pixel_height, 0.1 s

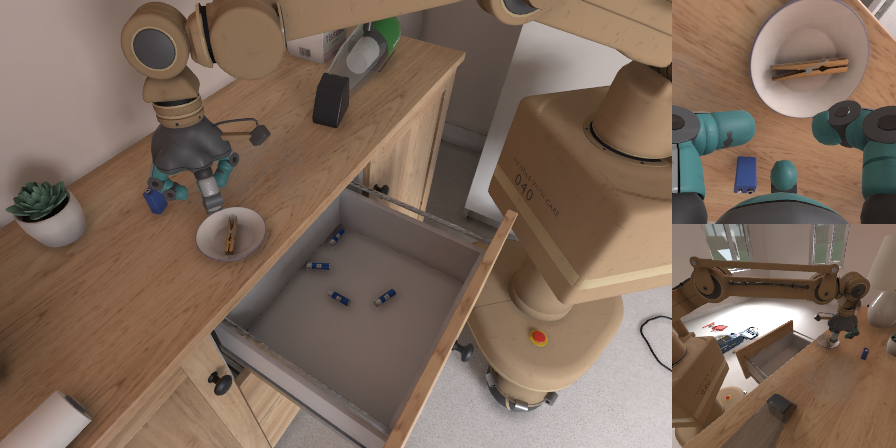R -205 424 439, 2 99 -15, -49 -12 -86, 47, tips 0 -33 110, 29 17 109, -30 17 109. Camera 726, -1 75 66, 100 1 0

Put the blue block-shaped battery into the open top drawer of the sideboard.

R185182310501514513499t500500500i500500500m501499500
